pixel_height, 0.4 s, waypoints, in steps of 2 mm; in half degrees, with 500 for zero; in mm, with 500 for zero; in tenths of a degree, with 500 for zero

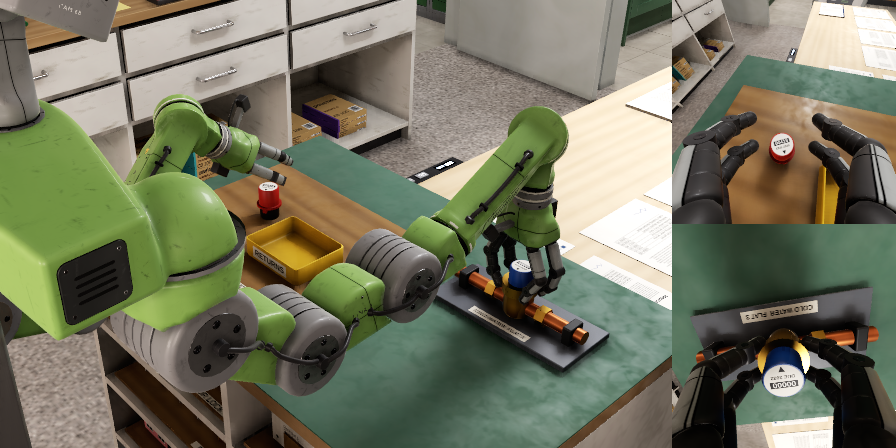R 280 802 1130, 0 100 0, -58 0 82, 38, tips 20 -27 146, 18 27 146, -18 26 146, -18 -27 146. L -130 749 1427, 46 62 64, 82 -1 -58, 61, tips 18 39 147, 18 -39 147, -18 -38 147, -18 38 147. Base. Camera 1727, 0 52 85, 100 1 0

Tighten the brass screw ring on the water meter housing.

R520283463500611500485t498519494i501470489m501472489r501530488 L265164489500500500499m500500500r500501500 B500500500
